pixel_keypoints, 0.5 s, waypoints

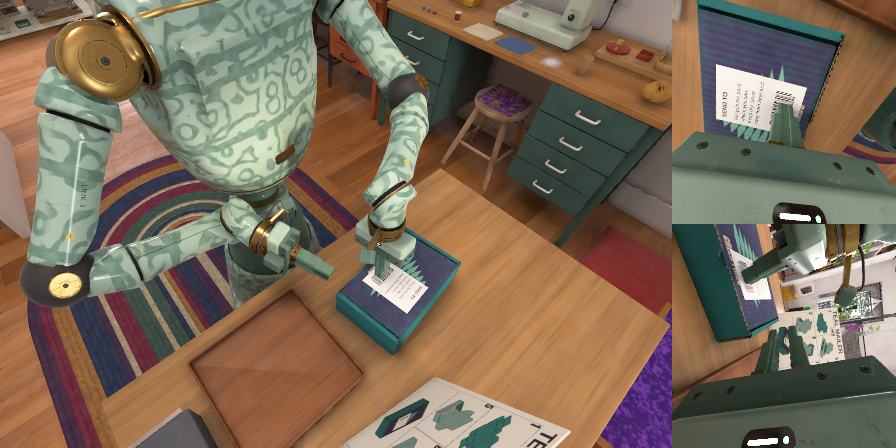R -20 92 695, 88 47 -11, 15 -48 -86, 14. L 95 100 757, 2 72 69, -75 -45 49, 0. Base. Camera 746, 0 -61 -79

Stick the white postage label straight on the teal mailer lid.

R436526501488574501490564501 L549500476540557482549566477 B500500500
